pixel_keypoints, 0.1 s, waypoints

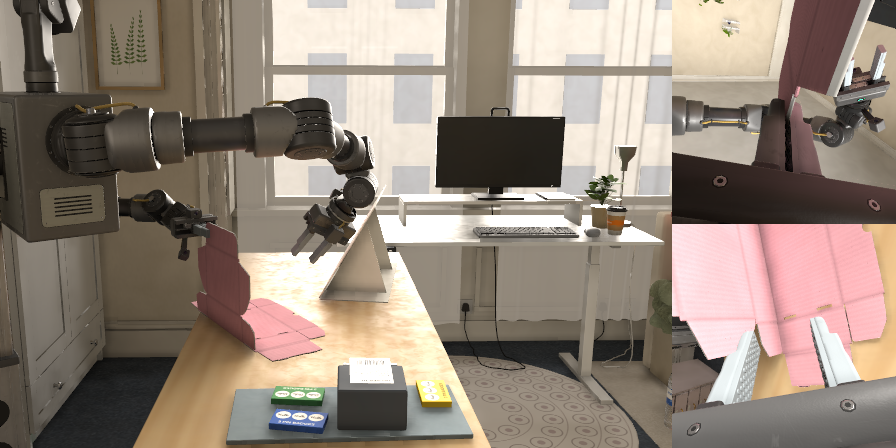R -71 69 1622, -61 71 37, 75 35 56, 44. L -313 22 1724, 54 17 -82, 84 -11 53, 2. Base. Camera 603, 0 -98 -20

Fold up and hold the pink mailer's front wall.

R500489499458537500479551500 L325513477344526474339529478 B500500500
